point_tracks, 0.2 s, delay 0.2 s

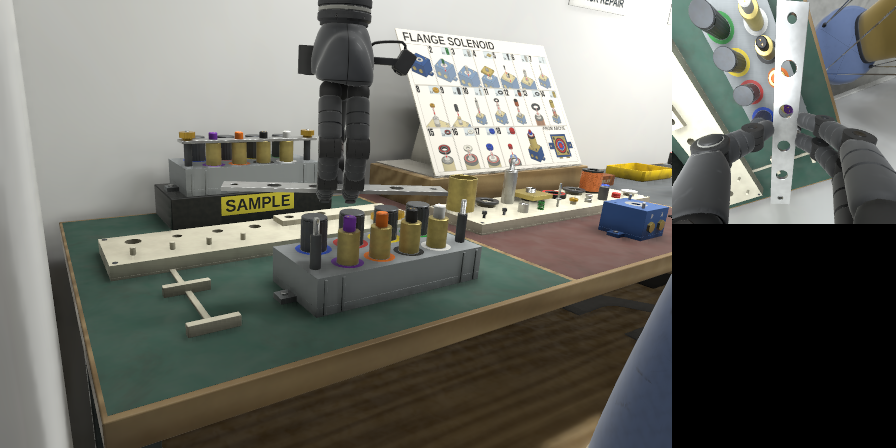R 0 -52 585, -5 96 28, 10 29 -95, 26, tips 0 -24 176, 15 25 177, -15 25 177. Base. Camera 268, 4 -96 -28
0: (340.3, 76.8, 0.551)
1: (333.0, 176.1, 0.607)
2: (337.0, 183.8, 0.563)
3: (0.000, -0.024, 0.176)
4: (0.015, 0.025, 0.177)
5: (-0.015, 0.025, 0.177)
base: (0.000, 0.000, 0.000)

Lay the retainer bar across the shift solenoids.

0: (404.1, 90.3, 0.589)
1: (389.1, 184.1, 0.635)
2: (404.2, 189.0, 0.609)
3: (0.000, -0.005, 0.169)
4: (0.015, 0.011, 0.173)
5: (-0.015, 0.012, 0.173)
